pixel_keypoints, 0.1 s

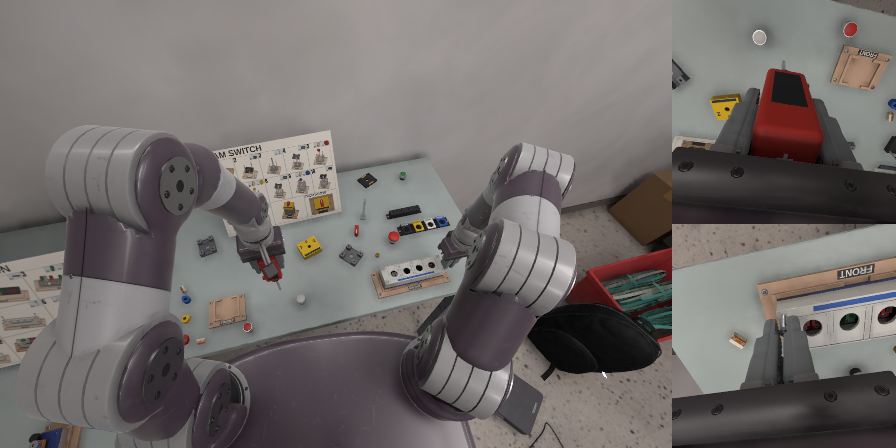R 338 117 882, -1 57 82, -97 19 -14, 8. L -163 99 717, 0 56 83, -97 21 -14, 46. Base. Camera 891, 0 -57 -82

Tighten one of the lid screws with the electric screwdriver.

R623528505612557504607559505 L422520499422562500444554498 B500500500
